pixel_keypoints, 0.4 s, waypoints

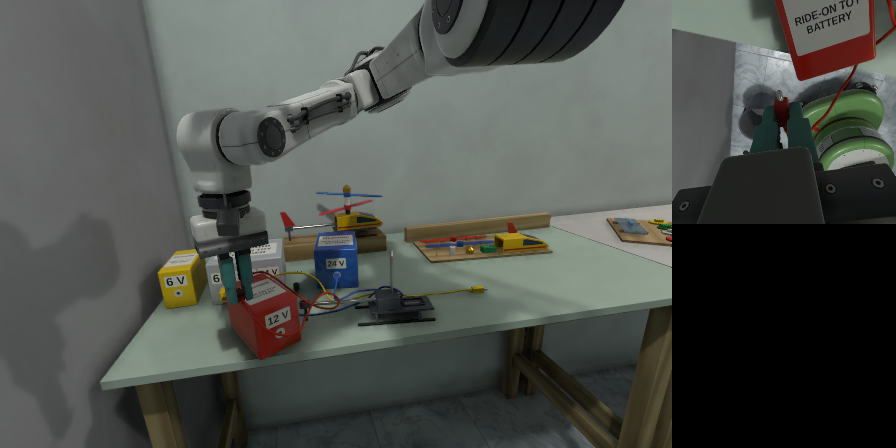R -147 103 481, 5 96 28, 86 -18 48, 12. Base. Camera 369, -6 -96 -28

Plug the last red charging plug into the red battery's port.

R401534468406652473419644466 B500500500
